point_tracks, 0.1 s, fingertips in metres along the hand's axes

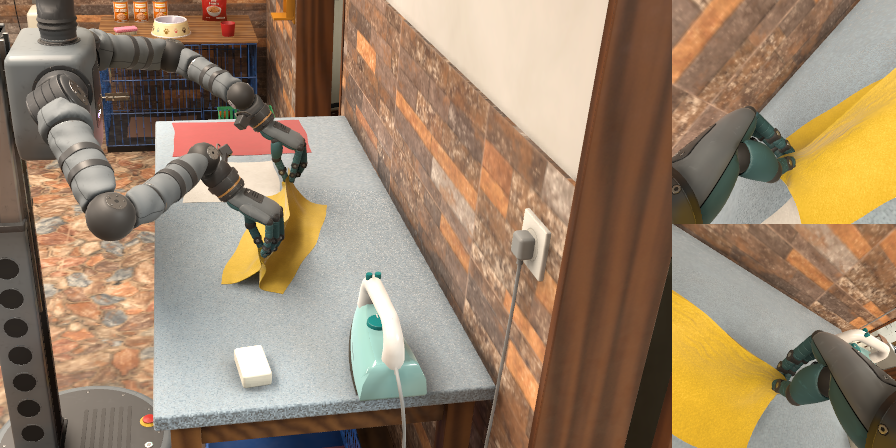R -139 44 1693, 3 89 46, 100 1 -9, 0, tips 16 37 125, 22 51 126, 7 50 127, -12 46 122, -27 49 109. L -107 -113 1999, 4 89 46, -100 -1 10, 0, tips 15 -36 125, 20 -50 126, 5 -50 125, -13 -47 122, -28 -49 109. Camera 1684, 4 -89 -46
0: (261.0, 190.8, 1.638)
1: (260.5, 245.0, 1.694)
2: (270.4, 245.1, 1.692)
3 thumb: (0.016, 0.037, 0.125)
4 index: (0.022, 0.051, 0.126)
5 middle: (0.007, 0.050, 0.127)
6 ring: (-0.012, 0.046, 0.122)
7 little: (-0.027, 0.049, 0.109)
10: (286.2, 127.8, 1.944)
11: (285.4, 175.4, 2.000)
12: (293.8, 175.4, 1.999)
13 thumb: (0.015, -0.036, 0.125)
14 index: (0.020, -0.050, 0.126)
15 middle: (0.005, -0.050, 0.125)
16 ring: (-0.013, -0.047, 0.122)
17 little: (-0.028, -0.049, 0.109)

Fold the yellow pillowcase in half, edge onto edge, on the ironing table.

0: (277.9, 185.8, 1.628)
1: (279.8, 240.5, 1.684)
2: (289.8, 239.8, 1.683)
3 thumb: (0.019, 0.070, 0.109)
4 index: (0.019, 0.034, 0.118)
5 middle: (0.005, 0.039, 0.121)
7 little: (-0.028, 0.049, 0.109)
10: (287.8, 123.2, 1.932)
11: (289.2, 171.2, 1.989)
12: (297.6, 170.6, 1.989)
13 thumb: (0.019, -0.068, 0.110)
14 index: (0.019, -0.032, 0.117)
15 middle: (0.005, -0.042, 0.121)
16 ring: (-0.012, -0.047, 0.122)
